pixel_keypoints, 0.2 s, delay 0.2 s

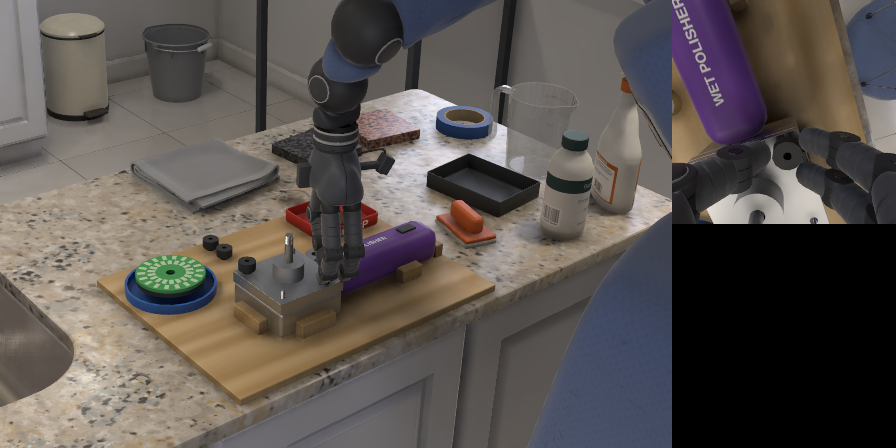R -9 52 1549, -4 88 47, 30 46 -83, 21, tips 0 -22 176, 15 21 178, -15 21 178. Base. Camera 1784, 4 -88 -47

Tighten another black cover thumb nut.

R495440500480547497504565502t500499500i500501500m500500500 B500500500
